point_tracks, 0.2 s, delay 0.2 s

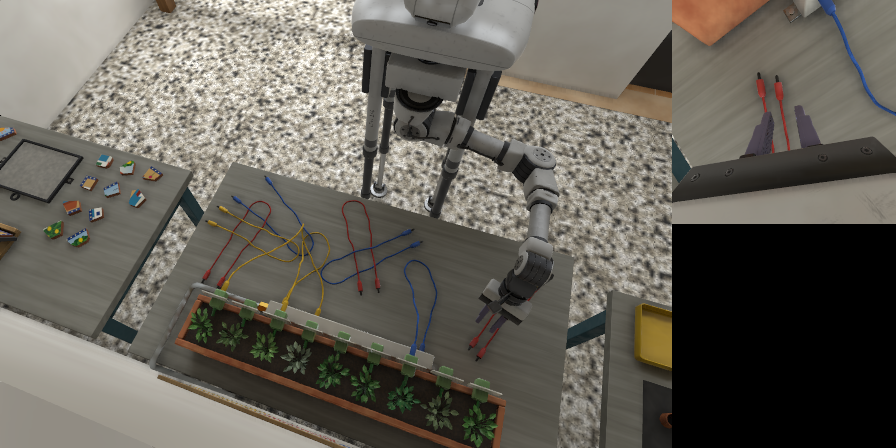R 399 262 1095, -23 71 66, -77 -55 32, 30. Base. Camera 1169, -3 -46 -89
0: (509.0, 294.8, 1.016)
1: (494.4, 328.0, 1.087)
2: (477.4, 316.1, 1.103)
base: (0.000, 0.000, 0.000)

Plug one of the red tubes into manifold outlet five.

0: (510.6, 295.7, 1.025)
1: (495.9, 328.5, 1.096)
2: (479.1, 316.5, 1.112)
